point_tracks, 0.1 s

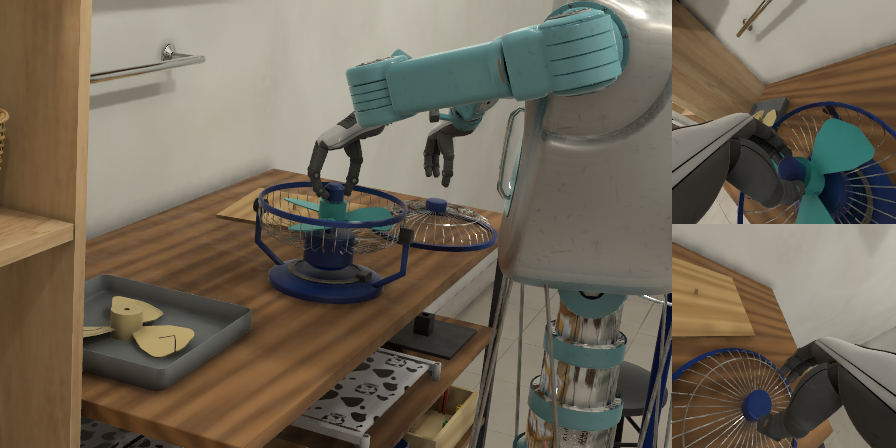R 207 -98 2265, -8 96 28, -29 -30 91, 60, tips 15 9 124, 21 84 125, 4 84 125. L -3 -59 1882, -9 96 28, 86 -6 50, 33, tips 15 -22 124, 21 -71 125, 4 -70 126. Base. Camera 642, 9 -96 -28
0: (444.2, 116.1, 2.231)
1: (445.0, 179.5, 2.229)
2: (430.3, 169.4, 2.301)
3: (0.015, 0.009, 0.124)
4: (0.021, 0.084, 0.125)
5: (0.004, 0.084, 0.125)
10: (339.8, 117.7, 1.849)
11: (346.8, 187.1, 1.895)
12: (319.6, 188.6, 1.869)
13: (0.015, -0.022, 0.124)
14: (0.021, -0.071, 0.125)
15: (0.004, -0.070, 0.126)
base: (0.000, 0.000, 0.000)

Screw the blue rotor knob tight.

10: (339.7, 117.7, 1.849)
11: (344.7, 187.3, 1.893)
12: (321.6, 188.5, 1.871)
13: (0.015, -0.026, 0.124)
14: (0.021, -0.066, 0.125)
15: (0.004, -0.064, 0.126)
